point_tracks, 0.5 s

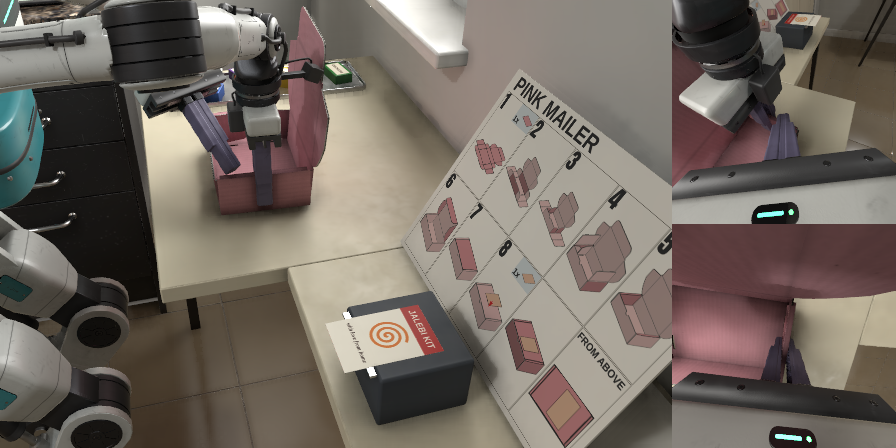R -115 -48 1044, -1 81 59, 22 57 -79, 9. L -164 -93 1004, 53 85 -1, -68 43 -59, 0. Base. Camera 607, 1 -81 -59
0: (258.6, 125.9, 0.974)
1: (261.6, 188.4, 1.055)
2: (264.0, 198.1, 1.033)
10: (187.1, 96.8, 1.005)
11: (223.4, 165.1, 0.998)
12: (233.6, 160.3, 1.010)
base: (0.000, 0.000, 0.000)

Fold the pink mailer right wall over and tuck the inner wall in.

0: (258.7, 130.0, 0.978)
1: (261.7, 191.9, 1.060)
2: (264.1, 201.6, 1.037)
10: (189.2, 112.3, 1.021)
11: (225.2, 179.4, 1.013)
12: (235.2, 174.5, 1.025)
